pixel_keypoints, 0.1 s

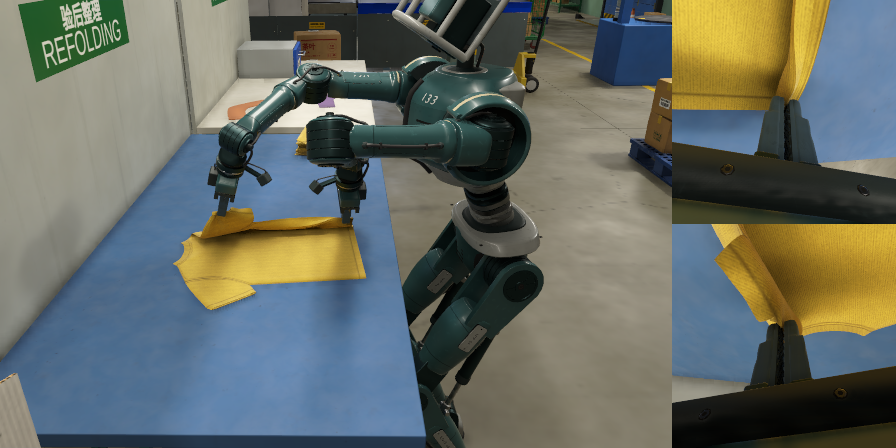R -278 -35 1399, -27 73 62, 1 65 -76, 3. L 26 -17 1488, -4 67 74, -10 -74 67, 3. Base. Camera 1477, -1 -90 -43

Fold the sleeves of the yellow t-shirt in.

R396437487387489487386496491 L511446494508490495509496499 B500500500
